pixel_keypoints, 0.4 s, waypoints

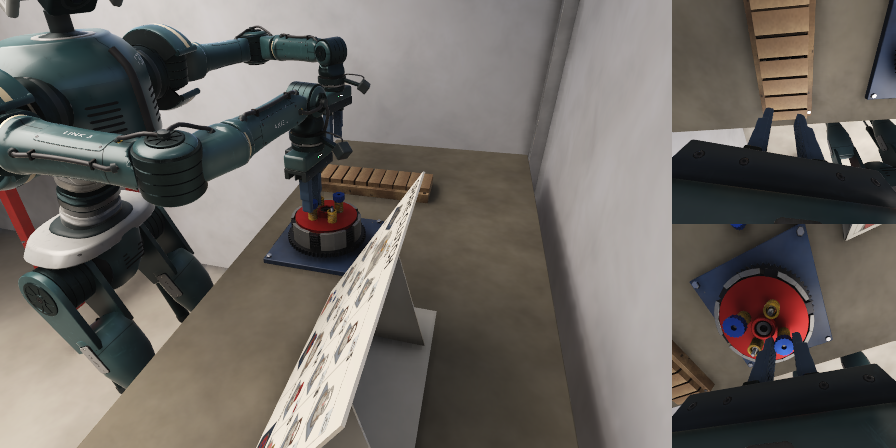R -49 -44 884, 2 85 52, -44 48 -76, 23. L -6 -233 1140, 3 85 52, -56 44 -70, 30. Base. Camera 531, -3 -85 -52

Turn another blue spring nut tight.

R472384500478464488472470510 L495298500 B500500500
